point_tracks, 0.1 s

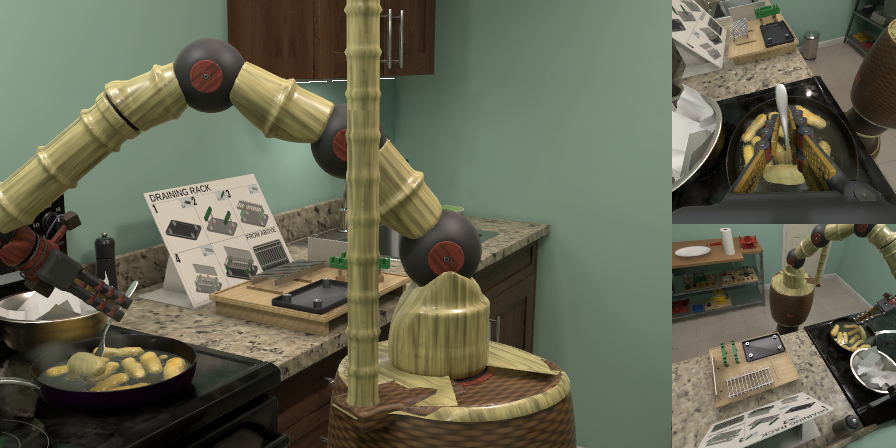R -390 141 1479, 52 49 70, 71 20 -67, 13. Base. Camera 579, 0 -98 -20
0: (62.1, 272.7, 1.395)
1: (108.0, 301.0, 1.490)
2: (118.0, 306.0, 1.468)
base: (0.000, 0.000, 0.000)

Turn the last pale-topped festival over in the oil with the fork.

0: (62.5, 270.5, 1.395)
1: (109.1, 301.6, 1.485)
2: (115.1, 304.7, 1.471)
